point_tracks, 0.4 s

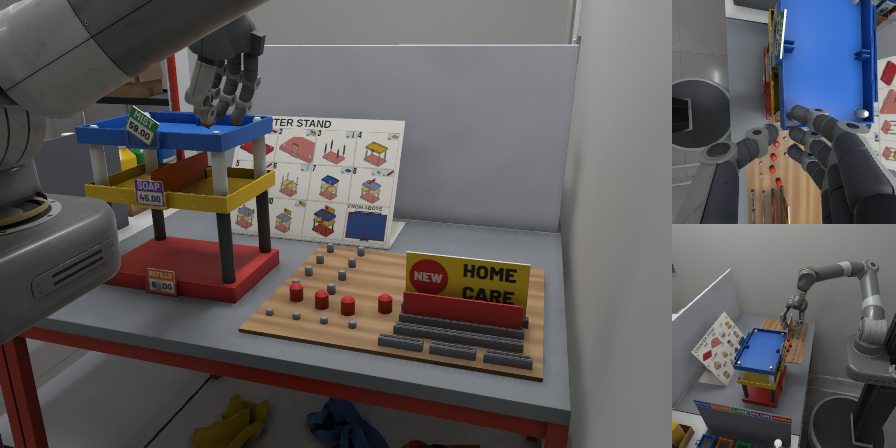R -194 -184 950, -22 75 63, 39 -52 76, 13, tips 0 -19 175, 30 17 178, 0 17 178, -30 17 178. Base. Camera 491, -1 -94 -33
0: (222.0, 38.7, 0.875)
1: (208.8, 112.7, 0.938)
2: (219.9, 105.0, 0.963)
3: (0.000, -0.019, 0.175)
4: (0.030, 0.017, 0.178)
5: (0.000, 0.017, 0.178)
6: (-0.030, 0.017, 0.178)
base: (0.000, 0.000, 0.000)

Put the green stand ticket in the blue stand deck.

0: (174.4, 18.4, 0.901)
1: (157.6, 90.6, 0.959)
2: (170.0, 85.1, 0.985)
3: (0.000, -0.020, 0.175)
6: (-0.030, 0.016, 0.178)
